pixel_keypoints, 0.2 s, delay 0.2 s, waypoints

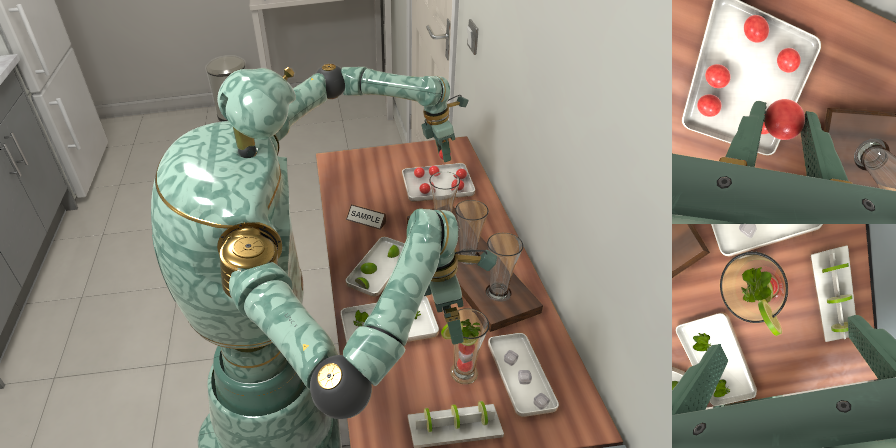R 213 167 1102, 26 73 63, 9 64 -77, 110. L 311 -203 1684, 27 71 65, 22 61 -76, 33. Base. Camera 1083, -8 -77 -64

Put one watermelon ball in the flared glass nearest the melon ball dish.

R602566500 L601335464610395467603383464
